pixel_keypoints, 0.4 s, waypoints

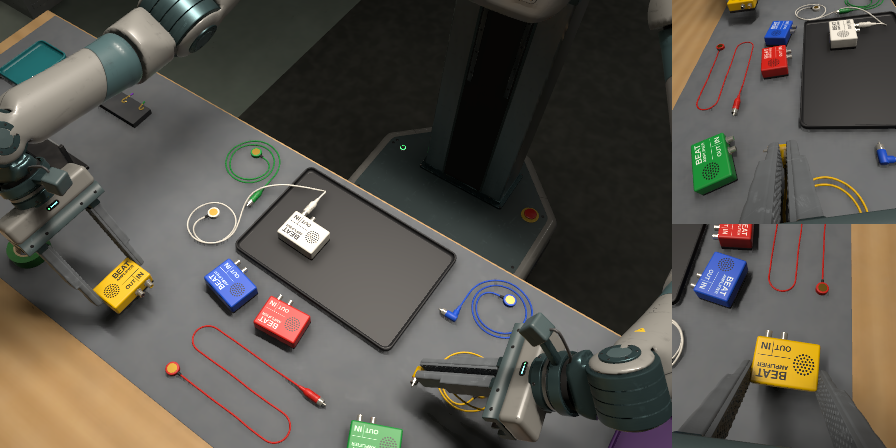R -327 78 910, 38 71 60, -60 68 -43, 69. L 124 197 818, -67 12 73, 44 -73 52, 7. Camera 863, -1 -53 -85

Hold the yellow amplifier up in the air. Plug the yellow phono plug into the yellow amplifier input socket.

R266492423340554428299615431 L676723464609719478600734481
